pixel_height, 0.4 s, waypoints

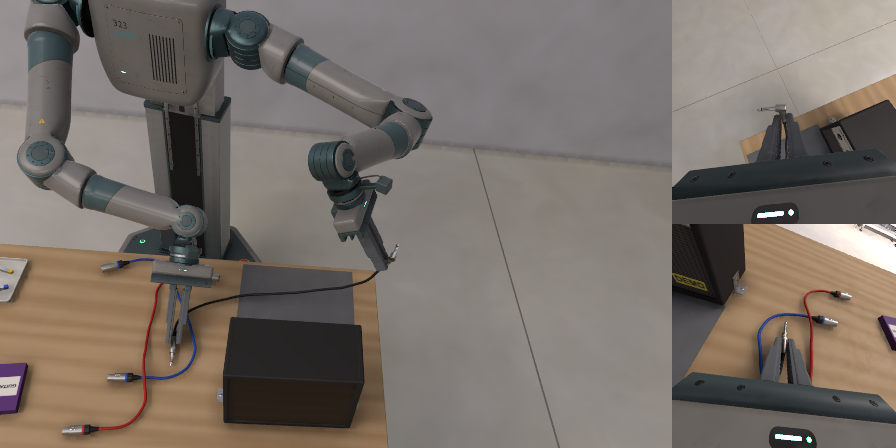R -213 1138 729, -4 68 -73, -99 -14 -8, 11. L 211 900 794, 51 85 -15, -26 -2 -97, 10. Camera 1159, 9 71 70, 99 -13 0

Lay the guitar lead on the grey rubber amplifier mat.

R173337021500500499515 L380260259500500500490
